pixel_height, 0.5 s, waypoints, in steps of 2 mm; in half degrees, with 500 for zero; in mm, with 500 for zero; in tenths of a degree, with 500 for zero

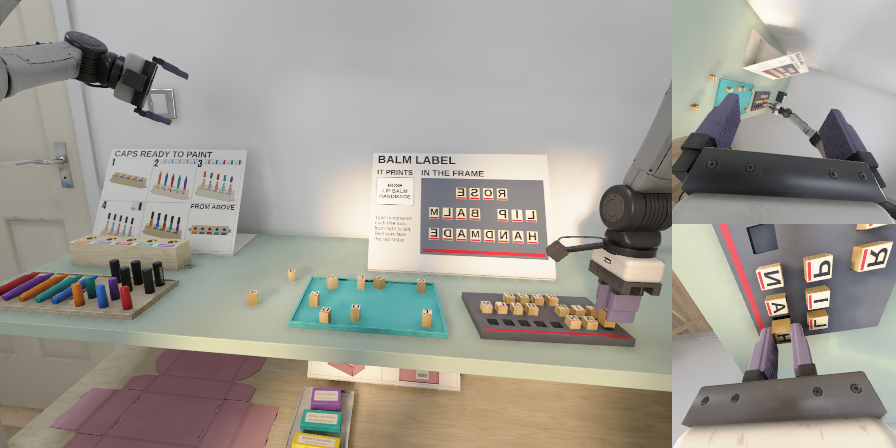R 459 305 563, 0 100 0, 10 0 100, 19. L -350 -44 862, 85 42 31, 40 -91 12, 94. Base. Camera 1151, 0 27 96, 100 0 0

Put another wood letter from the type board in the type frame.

R612318415500500500492 L173097597500500501500 B500500500
